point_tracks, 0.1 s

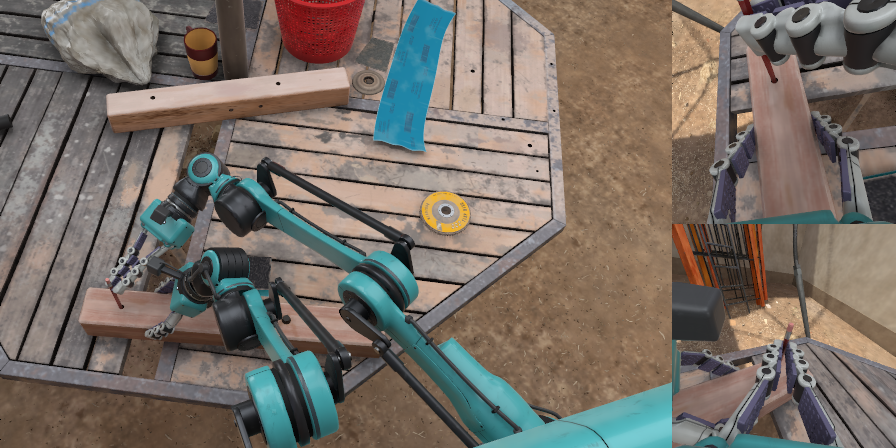R -395 106 1269, -62 78 -11, -77 -57 28, 6. L -342 169 1340, -61 38 69, 6 -85 52, 75. Camera 1307, 5 -52 -85
0: (160.8, 229.8, 1.283)
1: (122.9, 285.3, 1.265)
2: (113.2, 276.8, 1.273)
10: (186.3, 291.8, 1.257)
11: (161.9, 289.0, 1.365)
12: (152.3, 334.2, 1.316)

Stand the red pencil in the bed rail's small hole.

0: (161.9, 231.8, 1.290)
1: (123.2, 286.1, 1.273)
2: (115.7, 279.5, 1.279)
10: (186.2, 292.0, 1.258)
11: (161.2, 292.6, 1.362)
12: (153.0, 330.6, 1.320)
